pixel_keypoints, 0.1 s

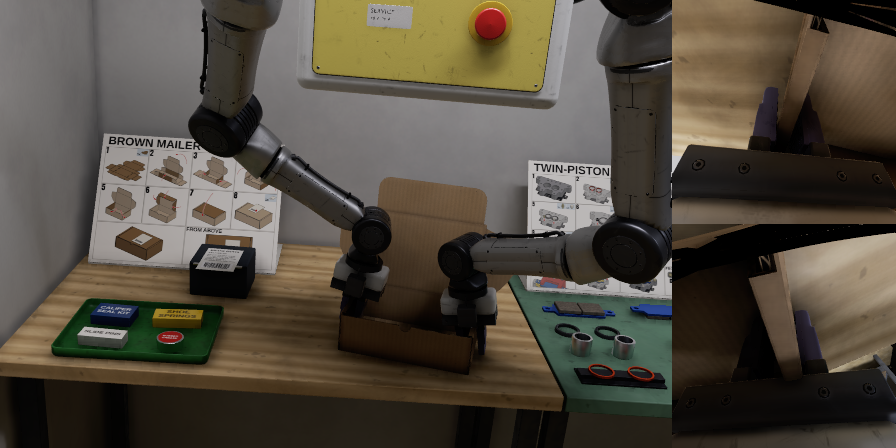R 251 222 1356, 13 95 28, 95 -4 -29, 23. L 30 169 1406, -20 91 36, 94 29 -19, 15. Base. Camera 664, 6 -94 -33

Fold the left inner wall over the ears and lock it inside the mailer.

R629588499625679498645679500 L528547499522634499508626498 B500500500
